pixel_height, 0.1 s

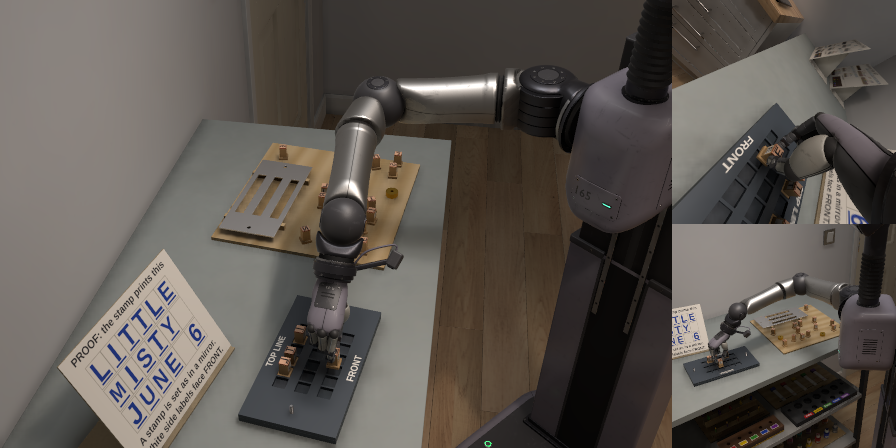R -4 874 829, 0 100 1, -28 1 -96, 3, tips 12 28 104, 13 50 105, 6 38 53, -8 36 47. Base. Camera 935, 0 61 80, 100 0 0

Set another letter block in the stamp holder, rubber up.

R332352057500500500497t501513495i502487495m500500500r500500501 B500500500
